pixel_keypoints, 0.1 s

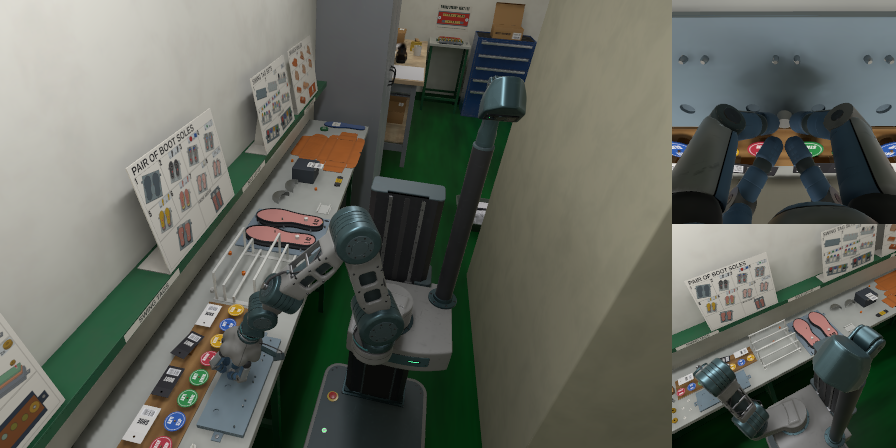R -286 381 1117, -45 69 57, -76 5 -65, 16, tips 0 -20 157, 21 0 157, 0 15 155, -15 0 155. Base. Camera 1855, 5 -82 -56

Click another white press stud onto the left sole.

R407677502398710499389714504t500503499i494500498m500500500r500500500 B500500500
